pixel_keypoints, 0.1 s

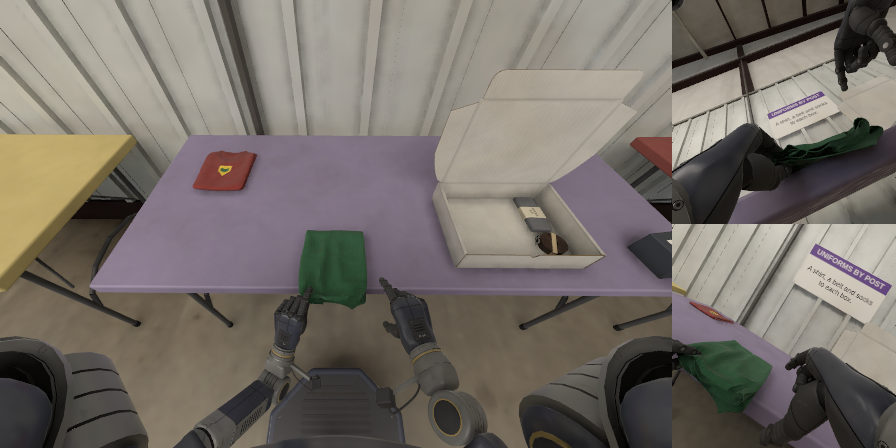R 116 186 570, -23 0 97, -9 -100 -2, 63, tips 15 -6 124, 15 99 125, 6 44 75, -10 40 67, -22 39 59. L -73 193 658, 35 -69 64, -1 68 73, 0, tips 14 -48 123, 15 -64 127, 7 -45 63, -10 -43 56, -22 -42 51. Base. Camera 641, 0 -61 -79

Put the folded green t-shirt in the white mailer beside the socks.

R574665513545648516546594496t500500500i500500500m500500500r500500500l500500500 L452669500473606500472601500t506465478i510547473m500500500r500500500l500500500 B500500500
